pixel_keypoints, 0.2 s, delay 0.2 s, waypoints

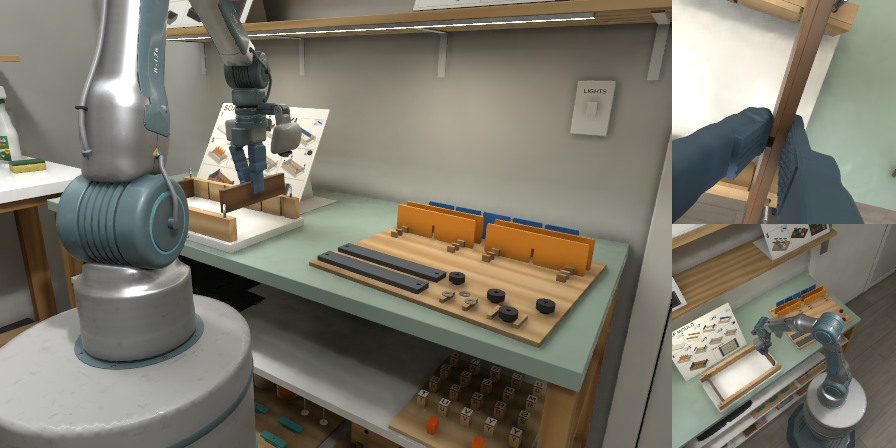R -179 -82 1062, 2 95 32, 82 17 -55, 11. Base. Camera 359, 1 -95 -30

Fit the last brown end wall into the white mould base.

R416367499416447497423448503 B501500500
